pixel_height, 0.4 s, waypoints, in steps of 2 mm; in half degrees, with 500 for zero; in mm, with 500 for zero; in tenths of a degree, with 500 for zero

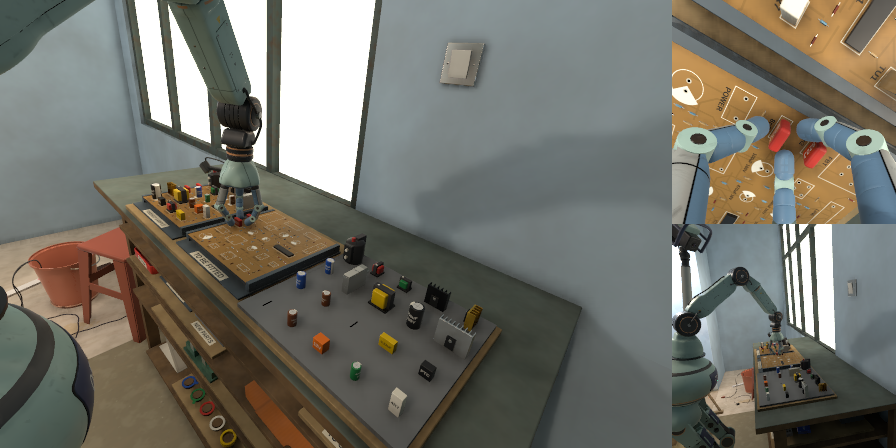R -207 345 726, -3 100 -2, 68 4 73, 27, tips 0 -23 147, 17 11 146, -18 11 146. Base. Camera 1197, 4 42 91, 100 -9 0

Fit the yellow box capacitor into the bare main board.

R239214431500501500505t500498500i503501500m497501500 B500500500
